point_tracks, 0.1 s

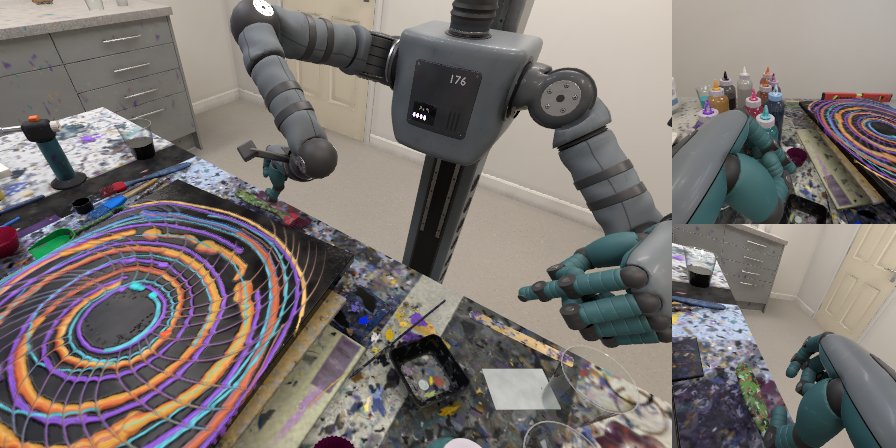R -146 -80 720, -42 56 71, -21 -83 52, 21, tips 16 21 107, 17 70 108, 6 43 74, -10 40 66, -21 39 60. L 193 68 334, -74 36 57, 47 -34 82, 0, tips 21 -44 80, 17 -48 125, 6 -43 75, -10 -40 66, -22 -39 60. Camera 463, 3 -76 -65
0: (283.4, 143.5, 0.634)
1: (266.6, 192.4, 0.709)
2: (264.6, 177.5, 0.731)
3: (0.016, 0.021, 0.107)
4: (0.017, 0.070, 0.108)
5: (0.006, 0.043, 0.074)
6: (-0.010, 0.040, 0.066)
7: (-0.021, 0.039, 0.060)
10: (697.8, 255.3, 0.265)
11: (532.5, 287.7, 0.342)
12: (532.6, 298.2, 0.326)
13: (0.021, -0.044, 0.080)
14: (0.017, -0.048, 0.125)
15: (0.006, -0.043, 0.075)
16: (-0.010, -0.040, 0.066)
17: (-0.022, -0.039, 0.060)

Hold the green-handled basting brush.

0: (276.1, 143.3, 0.631)
1: (265.0, 195.0, 0.706)
2: (265.1, 180.6, 0.731)
3: (0.016, 0.021, 0.106)
4: (0.016, 0.070, 0.108)
5: (0.006, 0.043, 0.075)
10: (697.2, 255.1, 0.265)
11: (532.1, 287.8, 0.342)
12: (532.2, 298.2, 0.326)
13: (0.022, -0.044, 0.080)
17: (-0.022, -0.039, 0.059)
